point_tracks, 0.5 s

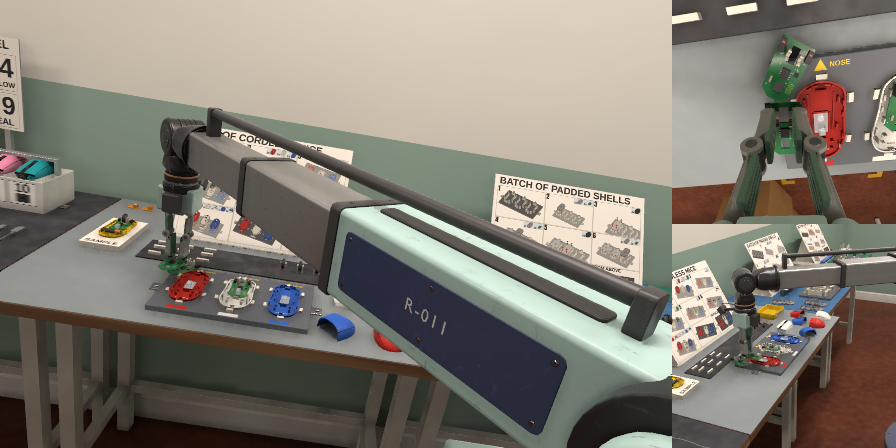R -323 50 933, -17 93 32, 98 20 -5, 15. Camera 1275, 16 -93 -33
0: (179.8, 191.1, 0.894)
1: (168.1, 245.7, 0.934)
2: (184.6, 249.1, 0.932)

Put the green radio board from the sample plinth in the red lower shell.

0: (200.3, 199.7, 0.890)
1: (189.8, 254.8, 0.929)
2: (202.6, 256.9, 0.930)
